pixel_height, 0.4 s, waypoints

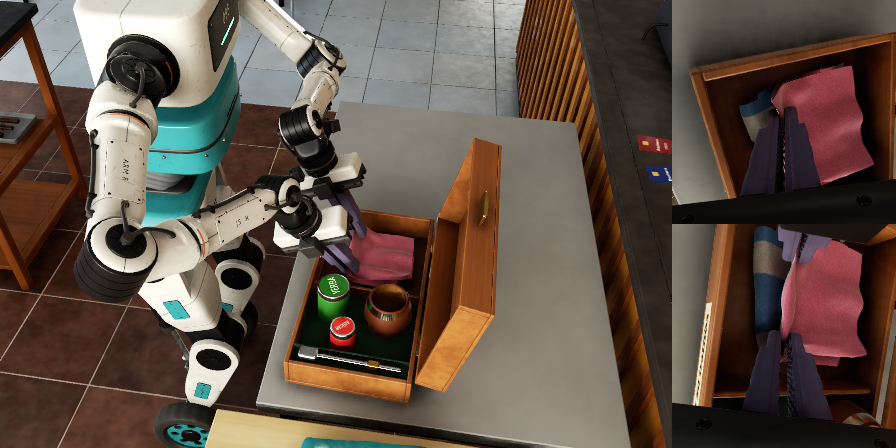R 30 918 843, 46 86 21, 88 -43 -17, 8. L 48 917 935, 42 90 -9, 89 -43 -19, 3. Base. Camera 973, 0 69 72, 100 0 0

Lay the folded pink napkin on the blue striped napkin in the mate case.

R344266047500501499497 L353232047500500499502 B500500500
